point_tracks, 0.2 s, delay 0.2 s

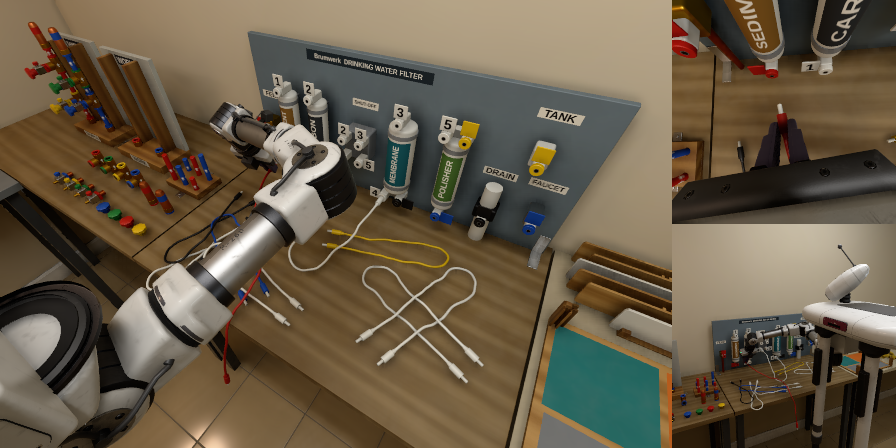R -185 -160 930, 22 28 93, 92 25 -29, 12. Base. Camera 684, -4 -69 -72
0: (249.9, 144.8, 0.818)
1: (264.6, 165.0, 0.934)
2: (274.4, 167.3, 0.925)
base: (0.000, 0.000, 0.000)

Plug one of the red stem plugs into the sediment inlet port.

0: (255.2, 147.7, 0.900)
1: (272.8, 167.1, 1.013)
2: (277.9, 169.0, 1.004)
